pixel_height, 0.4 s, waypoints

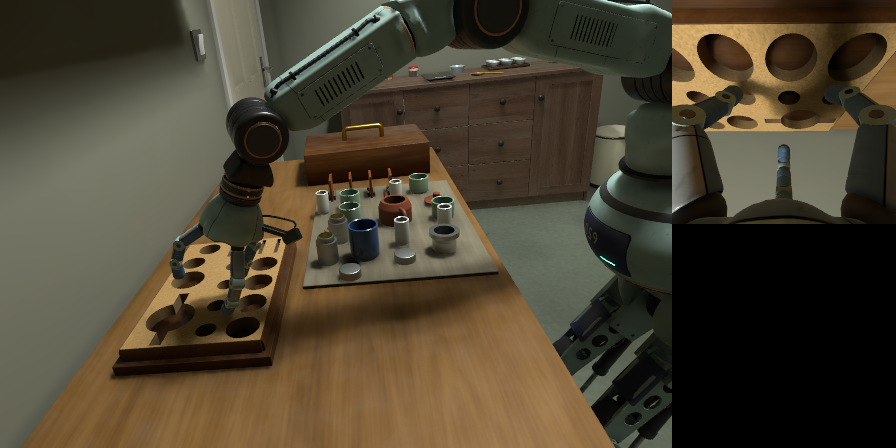R -225 360 619, -41 91 1, -48 -21 -85, 101, tips 0 -59 146, 51 29 147, -51 29 147. Base. Camera 437, -4 41 91, 99 11 0

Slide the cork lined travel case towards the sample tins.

R228271078500500500500t500500500i500500499m500500499 B500500500
